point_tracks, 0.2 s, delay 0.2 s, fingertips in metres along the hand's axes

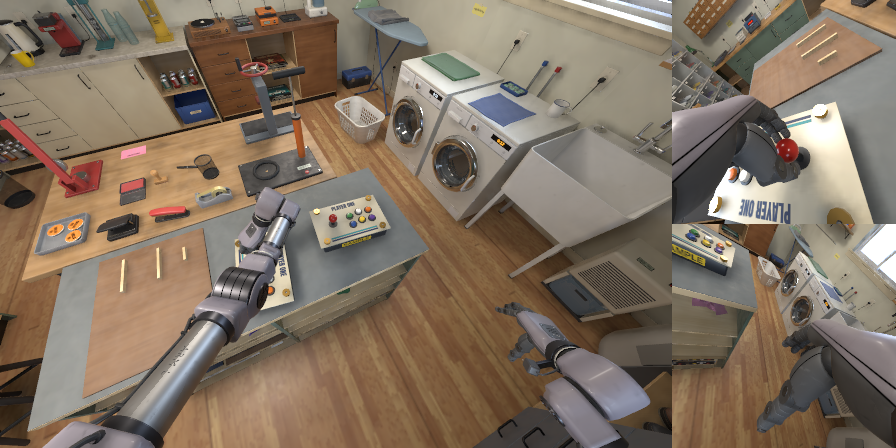R 459 290 600, 0 54 84, 20 -82 53, 96, tips 15 -12 123, 26 105 124, 5 106 125, -16 106 122, -40 102 103. L -298 79 839, 0 54 84, 78 -53 34, 39, tips 15 -20 125, 23 -73 125, 5 -74 126, -11 -40 66, -27 -38 59. Base. Head 11 57. Camera 855, 0 -54 -84
0: (541.3, 324.0, 0.499)
1: (511.3, 355.9, 0.569)
2: (502.3, 308.9, 0.630)
3 thumb: (0.015, -0.012, 0.123)
4 index: (0.026, 0.105, 0.124)
5 middle: (0.005, 0.106, 0.125)
6 ring: (-0.016, 0.106, 0.122)
7 little: (-0.040, 0.102, 0.103)
10: (244.5, 227.3, 0.738)
11: (262.4, 239.7, 0.849)
12: (248.3, 248.5, 0.829)
13 thumb: (0.015, -0.020, 0.125)
14 index: (0.023, -0.073, 0.125)
15 middle: (0.005, -0.074, 0.126)
16 ring: (-0.011, -0.040, 0.066)
17 little: (-0.027, -0.038, 0.059)
base: (0.000, 0.000, 0.000)
head: (0.200, 0.999)

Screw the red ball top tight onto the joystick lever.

0: (541.5, 323.9, 0.499)
1: (511.4, 355.9, 0.569)
2: (502.4, 308.9, 0.630)
10: (244.9, 226.9, 0.737)
11: (261.5, 240.3, 0.846)
12: (249.7, 247.2, 0.831)
13 thumb: (0.015, -0.026, 0.125)
14 index: (0.023, -0.069, 0.125)
15 middle: (0.005, -0.068, 0.126)
16 ring: (-0.012, -0.040, 0.065)
head: (0.197, 1.000)
